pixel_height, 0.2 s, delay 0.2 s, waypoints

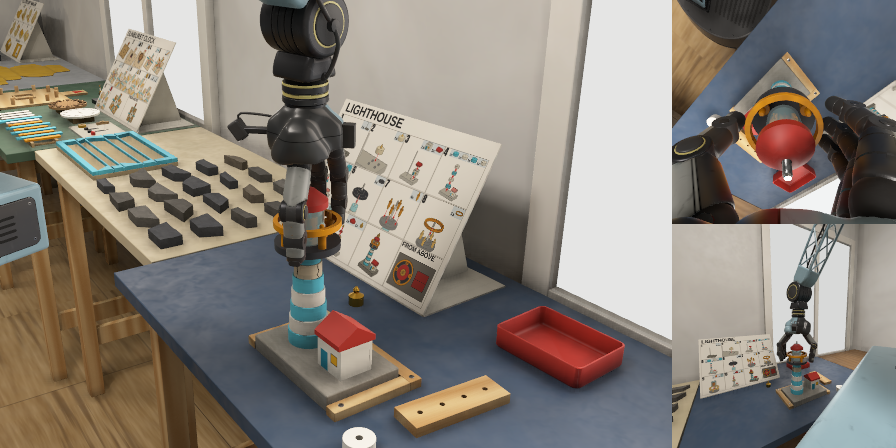R -38 376 935, 0 100 4, 19 -4 98, 104, tips 0 -65 176, 30 62 178, 0 62 178, -30 63 178. Camera 576, 0 37 93, 100 0 0

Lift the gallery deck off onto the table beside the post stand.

R306236186500499499501t500501500i500500499m500500500r500500500
